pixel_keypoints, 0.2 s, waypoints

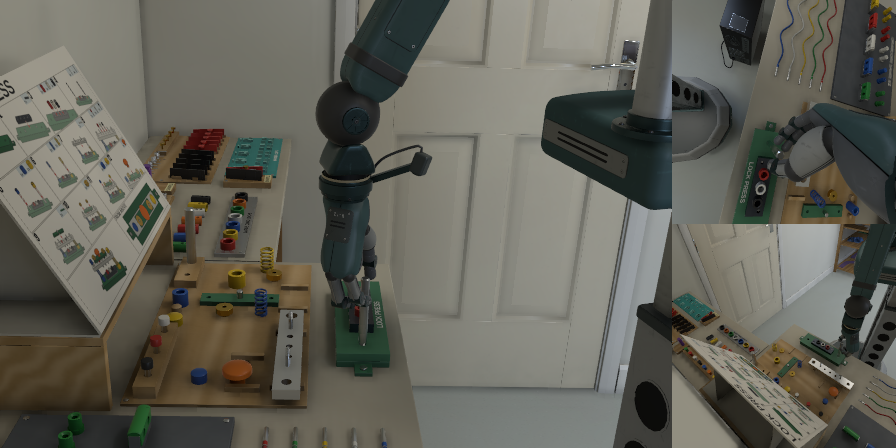R 37 79 1014, 26 55 79, -39 81 -43, 22, tips 15 28 124, 24 65 125, 7 65 125. Base. Camera 558, 3 -93 -37

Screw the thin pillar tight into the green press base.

R534521491527565503528613497t500501500i500501500m500500500 B500500500
